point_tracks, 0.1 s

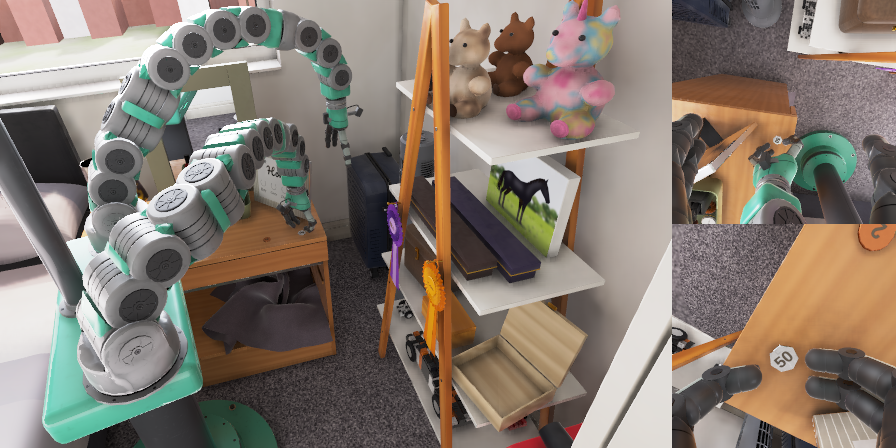R -118 14 1476, 6 82 57, -77 -33 55, 31, tips 0 -25 130, 12 23 131, -12 23 131. L 10 -223 1358, 6 81 58, 34 53 -78, 126, tips 0 75 145, 12 -74 147, -12 -74 147. Camera 1519, -6 -81 -58
0: (296.3, 197.0, 1.407)
1: (305.6, 229.9, 1.462)
2: (294.6, 224.8, 1.490)
3: (0.000, -0.025, 0.130)
4: (0.012, 0.023, 0.131)
5: (-0.012, 0.023, 0.131)
10: (336.0, 114.2, 1.289)
11: (346.8, 161.0, 1.301)
12: (330.4, 142.1, 1.415)
13: (0.000, 0.075, 0.145)
14: (0.012, -0.074, 0.147)
15: (-0.012, -0.074, 0.147)

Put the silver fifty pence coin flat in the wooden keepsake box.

0: (296.5, 200.8, 1.414)
1: (306.0, 233.2, 1.470)
2: (295.2, 228.1, 1.498)
4: (0.012, 0.023, 0.130)
5: (-0.012, 0.023, 0.130)
10: (336.0, 114.1, 1.289)
11: (346.9, 160.9, 1.301)
12: (330.4, 142.1, 1.415)
